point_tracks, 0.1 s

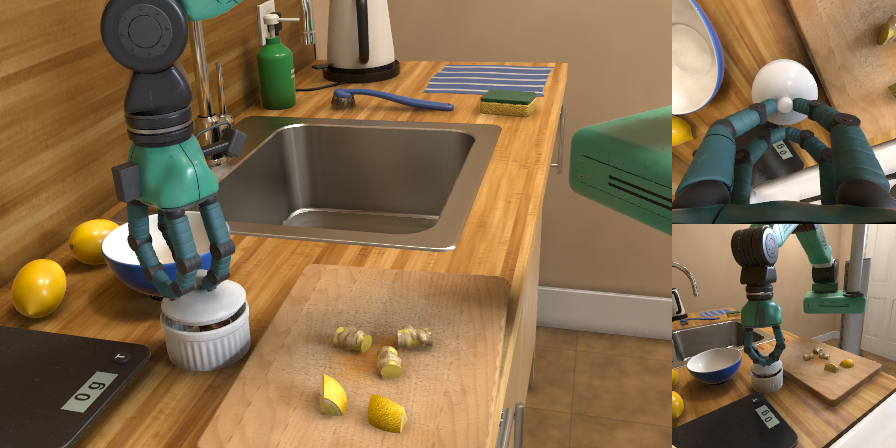R -150 56 792, 6 91 42, 72 25 -64, 14, tips 18 -14 146, 18 16 146, -18 7 143, -18 -4 143. Camera 459, -6 -91 -41
0: (165.7, 165.7, 0.742)
1: (173.3, 274.3, 0.803)
2: (193.6, 284.4, 0.781)
3: (0.018, -0.014, 0.146)
4: (0.018, 0.016, 0.146)
5: (-0.018, 0.007, 0.143)
6: (-0.018, -0.004, 0.143)

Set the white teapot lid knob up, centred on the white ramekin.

0: (166.5, 171.5, 0.744)
1: (177.8, 281.3, 0.801)
2: (190.2, 287.5, 0.788)
3: (0.018, 0.003, 0.139)
4: (0.018, -0.007, 0.136)
5: (-0.018, -0.008, 0.136)
6: (-0.018, 0.010, 0.135)
